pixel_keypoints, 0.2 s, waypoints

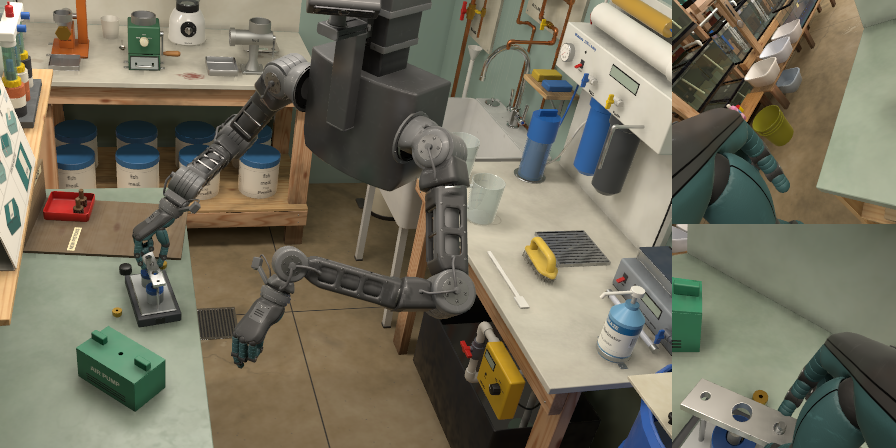R -469 101 1985, -2 94 34, -91 12 -40, 14, tips 15 26 124, 15 66 125, 6 45 63, -11 43 56. L -188 282 1656, -12 84 54, 54 -40 74, 16, tips 15 -25 124, 15 -69 126, 7 -43 74, -10 -40 66. Base. Camera 1342, 12 -83 -54

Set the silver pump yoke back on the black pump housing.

R313495502320561501312562504t502519494i504482494m500500501r500500500 L415631500417689501405704498t500500500i500500500m499500500r500500500 B500500500
